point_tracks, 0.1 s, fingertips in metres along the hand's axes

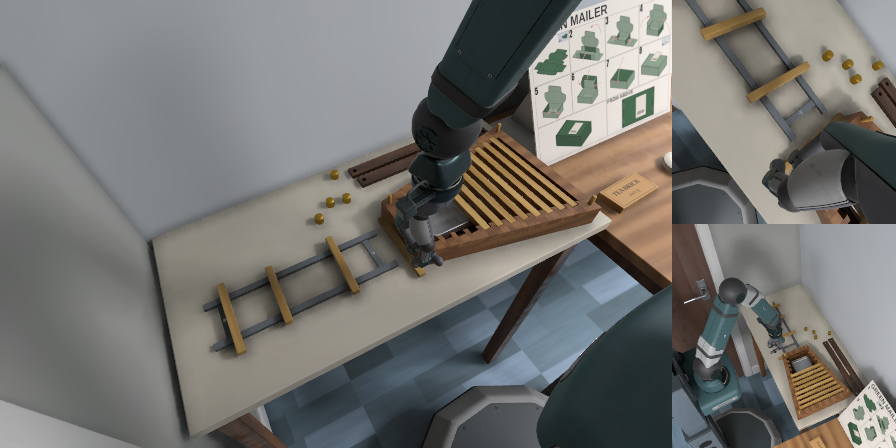R 151 62 580, 42 86 29, -41 -11 91, 0, tips 34 62 107, 20 42 64, 5 48 119. Base. Camera 594, -9 -63 -78
0: (404.5, 194.1, 0.545)
1: (436.9, 264.3, 0.571)
2: (428.6, 261.7, 0.589)
3 thumb: (0.034, 0.062, 0.107)
4 index: (0.020, 0.042, 0.064)
5 middle: (0.005, 0.048, 0.119)
base: (0.000, 0.000, 0.000)

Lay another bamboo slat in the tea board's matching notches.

0: (404.6, 197.7, 0.550)
1: (438.1, 267.4, 0.572)
2: (429.9, 264.9, 0.591)
3 thumb: (0.034, 0.063, 0.106)
